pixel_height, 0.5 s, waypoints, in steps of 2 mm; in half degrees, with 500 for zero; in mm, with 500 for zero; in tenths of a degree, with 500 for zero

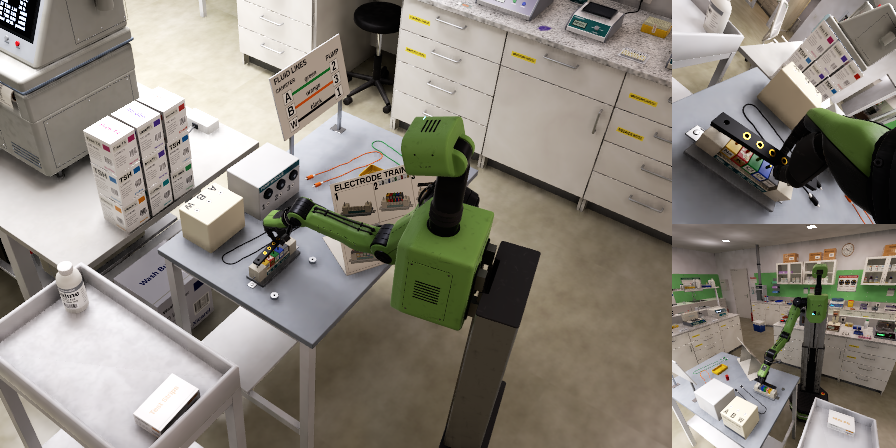R -131 1600 1643, 8 98 17, -82 -4 57, 7, tips 15 32 124, 16 63 125, 7 44 63, -10 42 56. Base. Camera 2586, 2 68 73, 100 -3 0

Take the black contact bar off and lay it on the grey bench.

R277238494500500500493t501513495i502486495m500501499r500501499
